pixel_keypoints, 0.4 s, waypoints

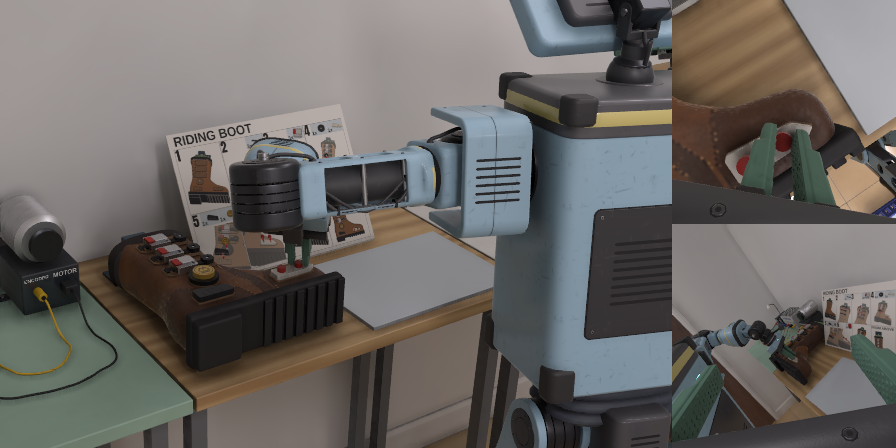R 553 -328 1938, -99 8 -12, -13 -8 99, 110. L -66 60 1855, 1 72 70, 99 11 -13, 15. Base. Camera 978, 5 -91 -42

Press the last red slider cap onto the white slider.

R852231500809232500780241500 L460466498476543497449538498 B500500500
